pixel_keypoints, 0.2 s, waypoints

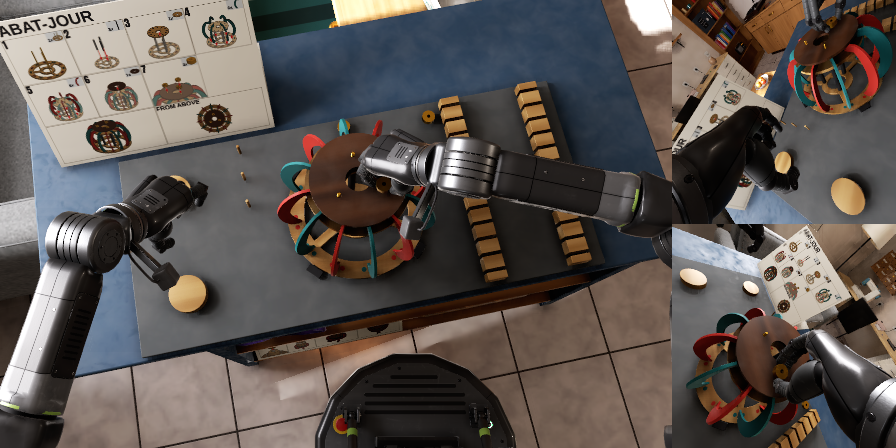R 77 -64 1012, 1 27 96, -82 -55 16, 19, tips 13 30 124, 23 65 125, 6 63 124, -10 42 58, -22 41 53. L -235 -2 992, 1 27 96, -54 81 -22, 41, tips 16 -9 117, 15 -86 118, 6 -43 74, -10 -41 66, -22 -39 59. Base. Camera 1165, -1 -27 -96

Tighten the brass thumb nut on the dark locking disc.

R551398500550449500542430500t503505499i500498500m500498500r500500500l500500500 L328461500336522500361471501t501499499i500500500m500500499r500500500l500500500 B500500500
